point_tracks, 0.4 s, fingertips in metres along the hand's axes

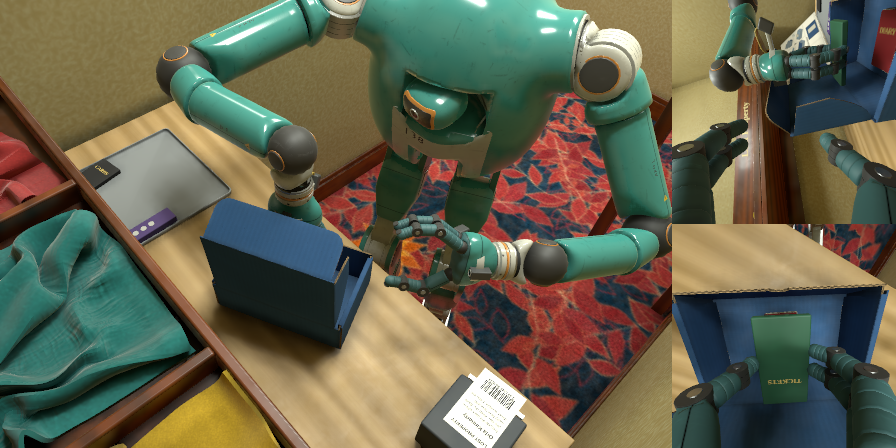R -69 54 982, -3 68 73, 93 28 -22, 52, tips 0 -35 145, 12 34 147, -12 33 147. L 97 50 856, -99 -5 -14, -12 84 54, 78, tips 0 48 145, 12 -47 147, -12 -48 147. Base. Camera 1669, 2 -63 -77
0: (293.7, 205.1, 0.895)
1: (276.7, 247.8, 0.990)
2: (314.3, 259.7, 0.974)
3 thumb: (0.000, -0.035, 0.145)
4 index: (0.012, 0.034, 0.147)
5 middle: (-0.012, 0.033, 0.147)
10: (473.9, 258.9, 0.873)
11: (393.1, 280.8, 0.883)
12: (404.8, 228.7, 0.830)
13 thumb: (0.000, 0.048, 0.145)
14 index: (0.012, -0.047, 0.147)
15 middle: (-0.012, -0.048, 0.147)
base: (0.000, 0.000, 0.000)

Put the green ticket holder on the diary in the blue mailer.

0: (294.2, 216.2, 0.916)
1: (281.4, 258.2, 1.009)
2: (310.7, 267.5, 0.997)
3 thumb: (0.000, -0.006, 0.136)
4 index: (0.012, 0.011, 0.141)
5 middle: (-0.012, 0.009, 0.141)
10: (474.1, 259.3, 0.873)
11: (393.2, 281.2, 0.883)
12: (405.0, 229.0, 0.830)
13 thumb: (0.000, 0.049, 0.145)
15 middle: (-0.012, -0.047, 0.146)
